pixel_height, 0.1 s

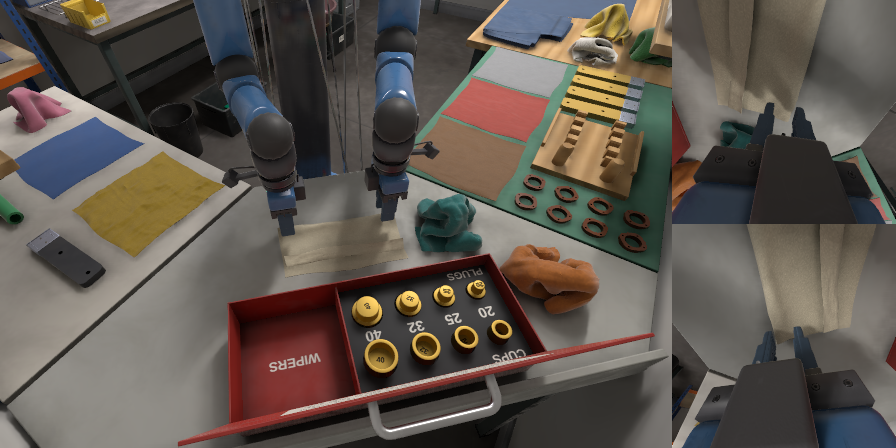R -115 584 486, 0 100 -1, 20 -1 -98, 28. L 96 583 523, 1 100 0, -19 1 98, 29. Base. Camera 625, -1 77 64, 100 2 0

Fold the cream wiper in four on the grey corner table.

R286222031501500500500 L382209031500500500500 B500500500
